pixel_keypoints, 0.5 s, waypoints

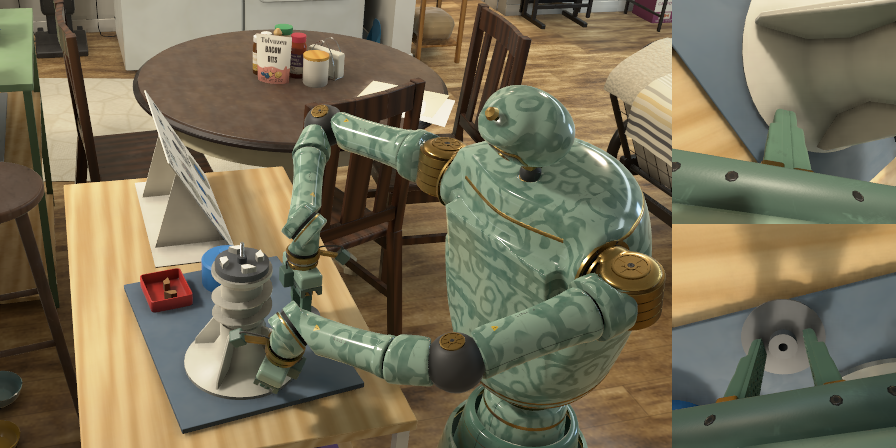R -75 182 1846, -6 86 51, 39 49 -78, 40. L -129 294 1634, -28 57 77, 32 -70 63, 0. Base. Camera 1126, 5 -86 -51

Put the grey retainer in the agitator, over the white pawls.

R466556500461620495467635505 L446689500433726500429739500 B500500500
